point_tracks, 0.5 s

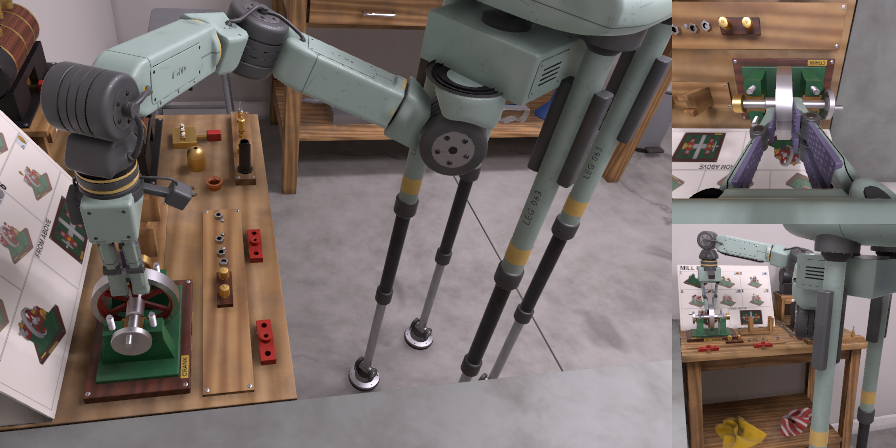R -262 64 706, -9 75 65, 18 66 -73, 17. Base. Camera 666, 9 -75 -65
0: (113.1, 200.2, 0.628)
1: (130.5, 263.3, 0.720)
2: (127.7, 284.5, 0.692)
base: (0.000, 0.000, 0.000)

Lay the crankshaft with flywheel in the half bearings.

0: (113.2, 199.5, 0.627)
1: (130.9, 258.6, 0.724)
2: (127.0, 288.5, 0.686)
